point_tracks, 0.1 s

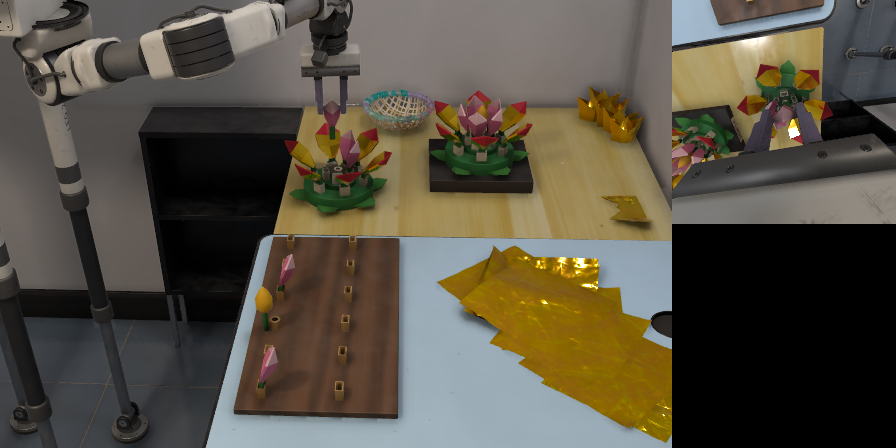R -8 -230 1707, 3 84 53, -100 3 0, 33. Base. Camera 942, -3 -84 -54
0: (328.9, 47.7, 1.643)
1: (344.4, 105.4, 1.707)
2: (317.3, 106.4, 1.707)
base: (0.000, 0.000, 0.000)

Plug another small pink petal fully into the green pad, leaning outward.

0: (331.0, 47.1, 1.657)
1: (346.5, 104.6, 1.720)
2: (319.8, 104.6, 1.724)
